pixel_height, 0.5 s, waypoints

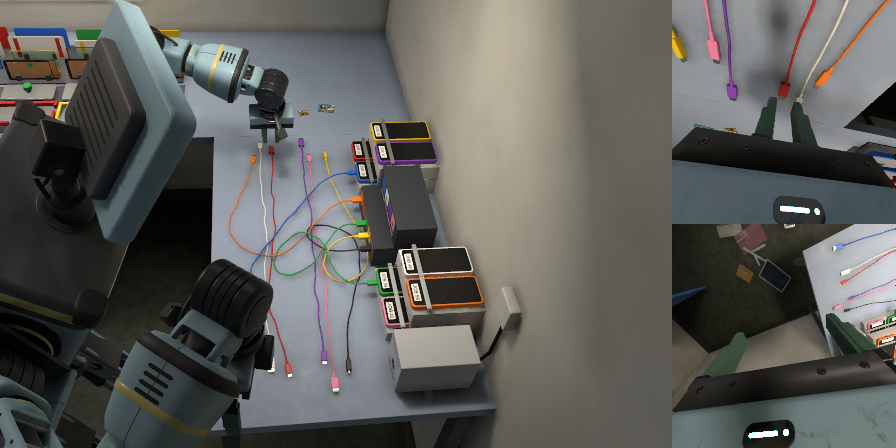R -75 802 414, 0 100 0, 7 0 100, 110. L -98 1126 1310, -3 97 26, -99 0 -13, 21. Base. Camera 1184, 5 74 67, 100 -7 0

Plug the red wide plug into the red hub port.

R240385382 L271149014500500500500 B500500500
